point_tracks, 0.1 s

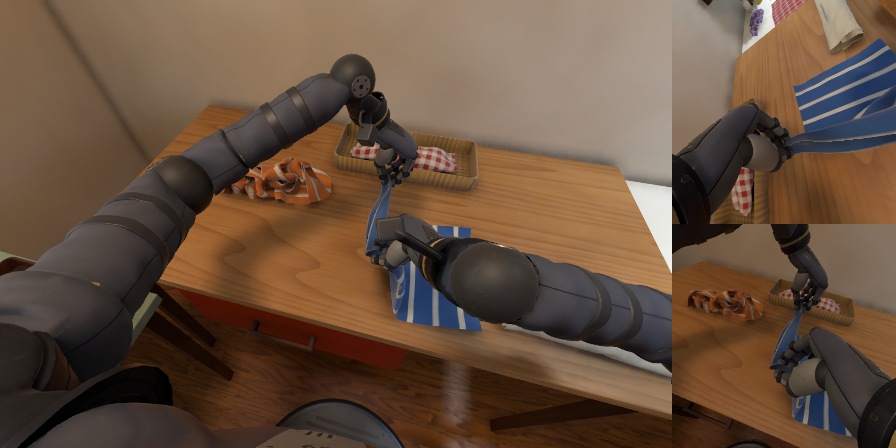R 69 54 477, -45 45 77, 25 -77 59, 1, tips 17 42 122, 20 59 125, 4 58 125, -13 54 122, -27 55 109. L 110 -93 611, -10 60 80, -99 -3 -10, 0, tips 15 -41 123, 20 -57 125, 4 -56 125, -12 -51 122, -28 -53 110. Base. Head 15 52. Camera 1407, 0 -62 -79
0: (427.9, 222.9, 0.385)
1: (375.9, 261.0, 0.471)
2: (378.0, 250.4, 0.483)
3: (0.017, 0.042, 0.122)
4: (0.020, 0.059, 0.125)
5: (0.004, 0.058, 0.125)
6: (-0.013, 0.054, 0.122)
7: (-0.027, 0.055, 0.109)
10: (403.6, 130.3, 0.516)
11: (382.6, 178.6, 0.610)
12: (391.9, 179.0, 0.612)
13: (0.015, -0.041, 0.123)
14: (0.020, -0.057, 0.125)
15: (0.004, -0.056, 0.125)
16: (-0.012, -0.051, 0.122)
17: (-0.028, -0.053, 0.110)
base: (0.000, 0.000, 0.000)
head: (0.261, 0.907)

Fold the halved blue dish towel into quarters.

0: (440.7, 225.3, 0.381)
1: (384.3, 262.2, 0.467)
2: (386.1, 251.9, 0.478)
3: (0.018, 0.062, 0.112)
4: (0.020, 0.043, 0.119)
5: (0.004, 0.051, 0.122)
6: (-0.013, 0.053, 0.121)
10: (411.1, 129.3, 0.512)
11: (388.7, 178.0, 0.607)
12: (398.0, 178.3, 0.609)
13: (0.019, -0.066, 0.111)
14: (0.020, -0.042, 0.119)
15: (0.005, -0.049, 0.122)
